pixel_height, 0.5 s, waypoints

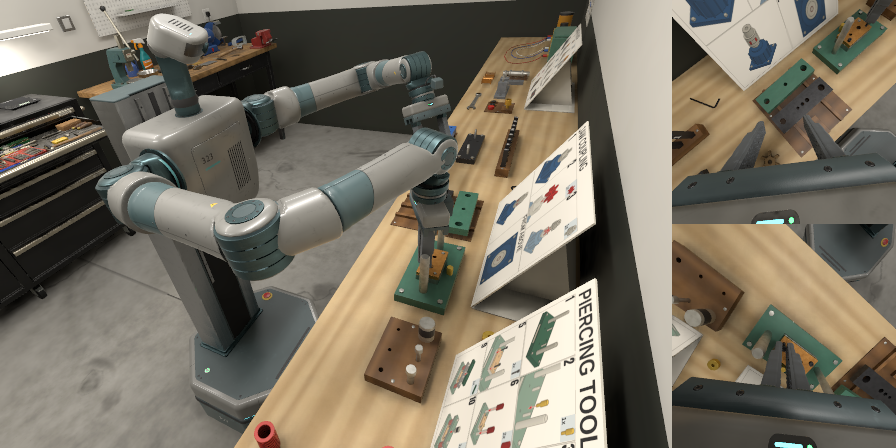R 141 554 592, 0 100 0, -4 0 100, 8. L 249 500 952, 22 89 -40, -87 -1 -48, 71. Base. Camera 629, -6 59 80, 100 10 0

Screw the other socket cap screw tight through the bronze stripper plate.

R423266056500523500492 L438158128 B500500500
